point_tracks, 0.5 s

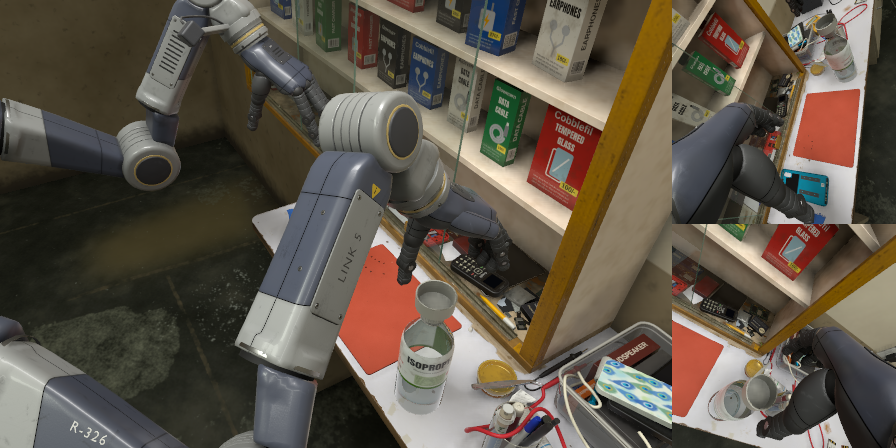R 127 46 610, -1 77 63, 92 -25 31, 86, tips 15 -3 124, 21 97 125, 4 97 125, -12 98 122, -28 98 105. L -80 -148 815, -1 77 63, -93 -24 28, 96, tips 15 12 123, 21 -106 124, 4 -106 125, -13 -107 122, -28 -104 102. Camera 699, 0 -77 -63
0: (457.3, 177.5, 0.534)
1: (402.6, 273.7, 0.593)
2: (478.5, 249.7, 0.626)
3: (0.015, -0.003, 0.124)
4: (0.021, 0.097, 0.125)
5: (0.004, 0.097, 0.125)
6: (-0.012, 0.098, 0.122)
7: (-0.028, 0.098, 0.105)
10: (279.9, 55.6, 0.739)
11: (252.2, 123.0, 0.831)
12: (318.3, 136.5, 0.799)
13: (0.015, 0.012, 0.123)
14: (0.021, -0.106, 0.124)
15: (0.004, -0.106, 0.125)
16: (-0.013, -0.107, 0.122)
17: (-0.028, -0.104, 0.102)

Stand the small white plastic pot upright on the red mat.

0: (458.2, 176.5, 0.536)
1: (403.9, 272.6, 0.595)
2: (479.7, 248.4, 0.628)
3: (0.015, -0.004, 0.124)
7: (-0.028, 0.098, 0.106)
10: (279.1, 54.8, 0.738)
11: (251.4, 122.1, 0.831)
12: (317.2, 136.0, 0.798)
